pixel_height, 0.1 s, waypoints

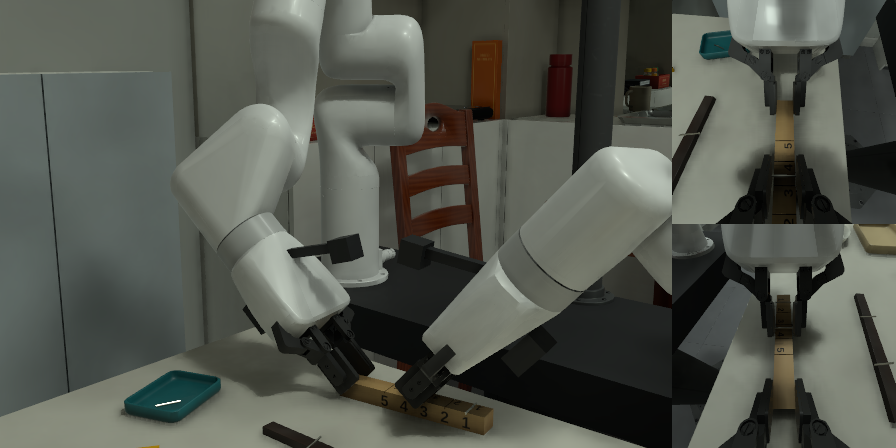R 6 308 751, 60 69 -41, -56 0 -83, 21. L 88 299 696, -55 76 36, 55 0 84, 24. Camera 340, 0 21 98, 100 1 0

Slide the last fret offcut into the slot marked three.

R343362032500500500479 L437378040500501500476
